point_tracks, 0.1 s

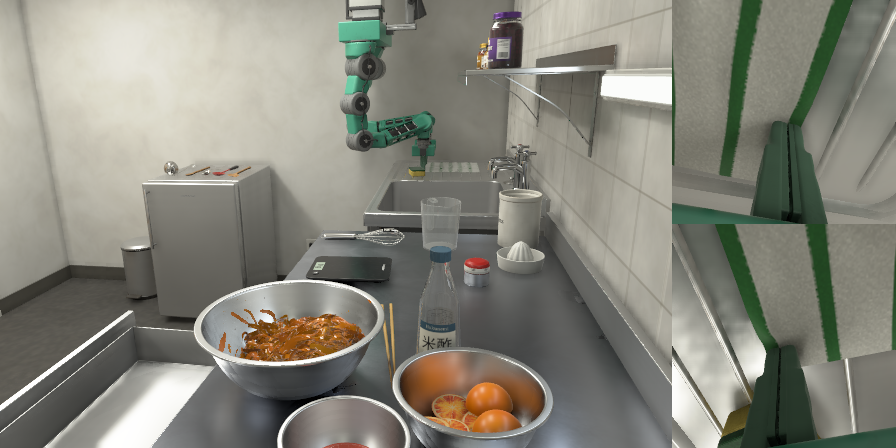R 440 -259 2587, 3 96 27, 98 3 -20, 0. L 488 -322 2802, 3 96 27, -98 -3 21, 0. Base. Camera 1360, -3 -96 -27
0: (422.4, 148.0, 2.555)
1: (419.9, 171.7, 2.589)
2: (423.9, 171.8, 2.585)
10: (424.4, 142.3, 2.769)
11: (422.1, 164.3, 2.804)
12: (425.8, 164.3, 2.800)
base: (0.000, 0.000, 0.000)

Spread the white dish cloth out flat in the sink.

0: (422.6, 147.5, 2.553)
1: (420.2, 171.3, 2.587)
2: (424.2, 171.3, 2.583)
10: (424.7, 141.8, 2.769)
11: (422.3, 163.8, 2.804)
12: (426.1, 163.8, 2.799)
